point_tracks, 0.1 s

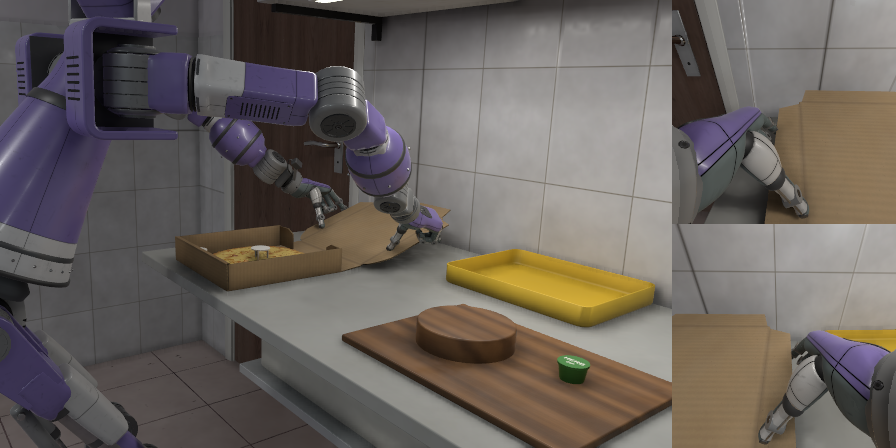R 182 42 1423, -11 68 72, 94 -16 30, 74, tips 15 -14 122, 15 107 123, 6 43 74, -10 40 66. L -5 -15 1666, 50 86 -6, -57 28 -77, 74, tips 15 12 123, 14 -109 122, 6 -44 74, -10 -40 66. Base. Camera 381, 3 -98 -21
0: (425.5, 204.5, 1.337)
1: (395.4, 244.7, 1.409)
2: (432.4, 237.9, 1.437)
3: (0.015, -0.014, 0.122)
4: (0.015, 0.107, 0.123)
5: (0.006, 0.043, 0.074)
6: (-0.010, 0.040, 0.066)
10: (311.2, 179.0, 1.673)
11: (323.1, 222.1, 1.630)
12: (343.0, 212.7, 1.702)
13: (0.015, 0.012, 0.123)
14: (0.014, -0.109, 0.122)
15: (0.006, -0.044, 0.074)
16: (-0.010, -0.040, 0.066)
base: (0.000, 0.000, 0.000)

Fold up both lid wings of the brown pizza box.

0: (418.8, 205.3, 1.339)
1: (393.8, 245.1, 1.419)
2: (430.1, 235.7, 1.440)
3: (0.016, -0.012, 0.123)
4: (0.018, 0.108, 0.124)
5: (0.006, 0.043, 0.073)
10: (310.1, 180.5, 1.661)
11: (325.7, 223.6, 1.625)
12: (344.0, 211.7, 1.697)
14: (0.018, -0.105, 0.124)
